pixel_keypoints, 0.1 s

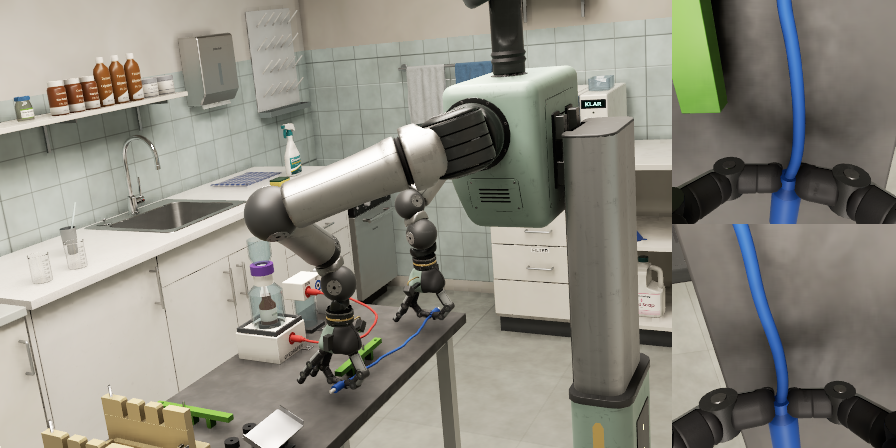R 244 244 2102, 14 94 31, -83 -6 56, 3, tips 0 -13 126, 23 91 139, 0 8 127, -23 93 137. L 15 354 1780, 4 98 19, 80 8 -59, 3, tips 0 14 126, 23 -98 132, 0 -7 128, -23 -97 133. Base. Camera 792, -11 -96 -24

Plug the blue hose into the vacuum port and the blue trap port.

R586558492594623494588623492t500517490i500499501m500473481r500493504 L503640495507721496501719495t500491496i500506505m500515492r500506505
